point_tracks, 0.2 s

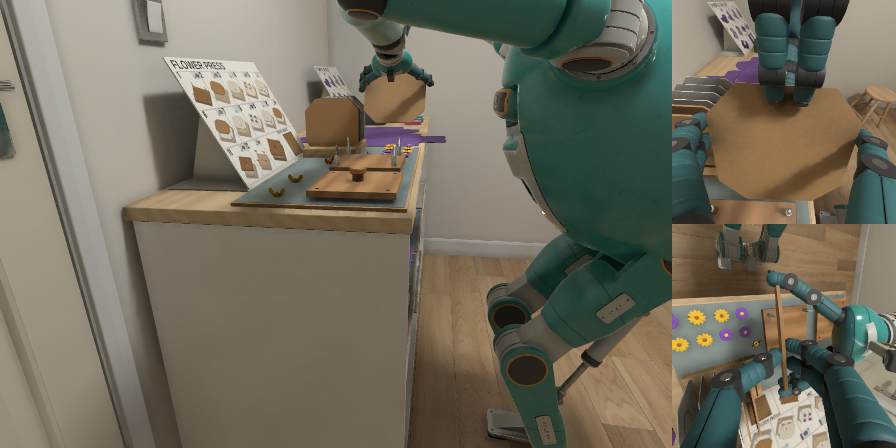R 153 -400 1012, -8 98 -16, -22 -17 -96, 0, tips 0 -9 146, 12 8 147, -12 8 147. L 148 -348 1010, 22 10 97, 97 5 -22, 126, tips 0 84 140, 12 -84 140, -12 -84 140. Base. Camera 1016, -4 -94 -34
0: (399.0, 18.9, 1.031)
1: (396.6, 64.6, 1.021)
2: (396.0, 60.2, 1.002)
3: (0.000, -0.009, 0.146)
4: (0.012, 0.008, 0.147)
5: (-0.012, 0.008, 0.147)
10: (390.5, 59.1, 0.894)
11: (424.6, 82.1, 0.994)
12: (365.5, 83.8, 1.027)
13: (0.000, 0.084, 0.140)
14: (0.012, -0.084, 0.140)
15: (-0.012, -0.084, 0.140)
base: (0.000, 0.000, 0.000)

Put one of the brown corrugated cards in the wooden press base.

0: (399.0, 18.9, 1.031)
1: (396.7, 64.6, 1.021)
2: (396.1, 60.2, 1.002)
3: (0.000, -0.005, 0.144)
4: (0.012, 0.004, 0.146)
5: (-0.012, 0.004, 0.146)
13: (0.000, 0.077, 0.143)
14: (0.012, -0.079, 0.143)
15: (-0.012, -0.080, 0.143)
